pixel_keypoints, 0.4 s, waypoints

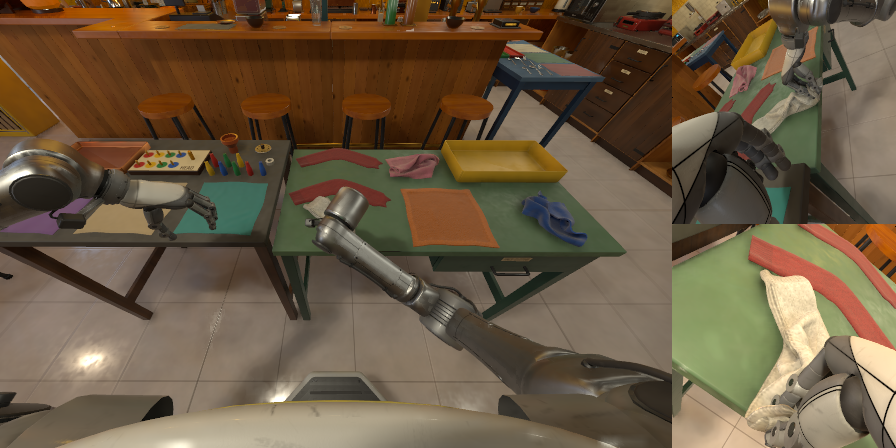R 8 67 697, 0 81 59, -1 -59 81, 0, tips 17 41 136, 26 56 136, 6 55 136, -11 52 132. L -341 13 530, 0 64 77, -87 38 -32, 69, tips 12 -8 134, 25 -94 135, 7 -93 135, -11 -94 131. Base. Head 0 50. Camera 1415, 0 -64 -77

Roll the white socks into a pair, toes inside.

R502473556502531508502526512t504527489i496485494m500492496 L326450500333519498376495502t500500500i500500500m500500500r500500500 B500500500
